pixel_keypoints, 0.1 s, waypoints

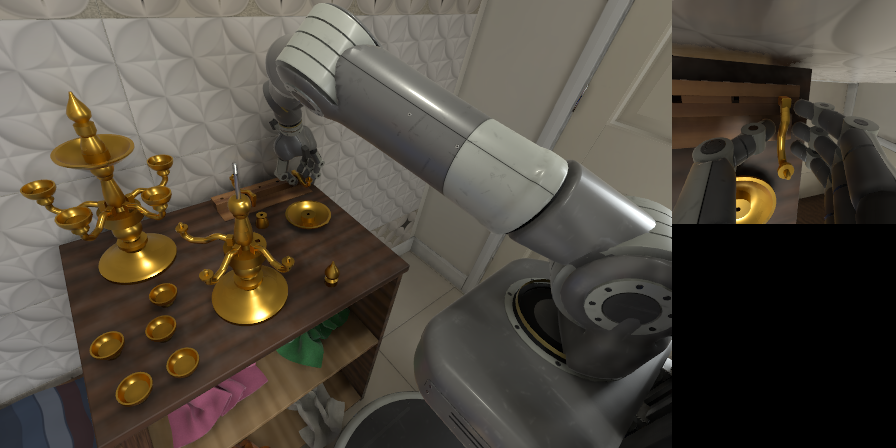R -109 -145 986, 3 57 82, 79 -52 33, 20, tips 0 -23 176, 30 21 178, 0 21 178, -30 21 178. Base. Camera 571, 8 -77 -63

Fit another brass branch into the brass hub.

R458382499459431501468423498t500503500i500498500m500499500r500498500 B501500500
